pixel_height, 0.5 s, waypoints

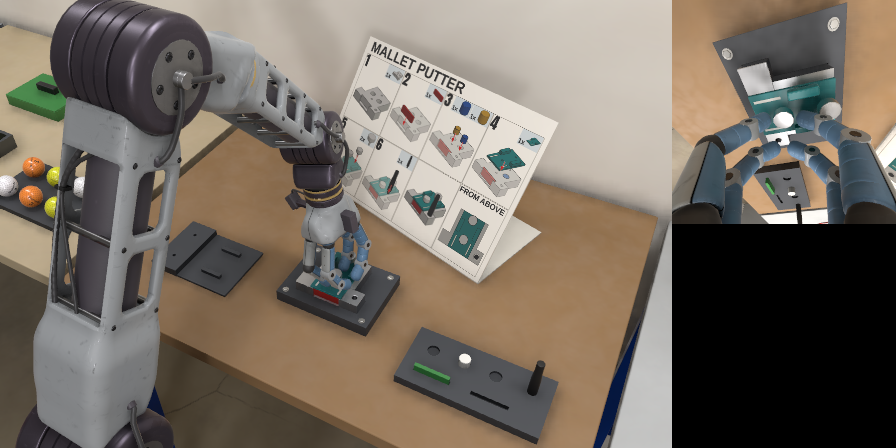R 2 777 742, 17 97 -14, 65 0 76, 26, tips 18 -21 146, 18 21 146, -18 11 144, -18 -12 144. Base. Camera 842, -1 67 74, 100 1 0

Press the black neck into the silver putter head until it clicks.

R348256115500500500510t501495500i500505500m500514503r500487503
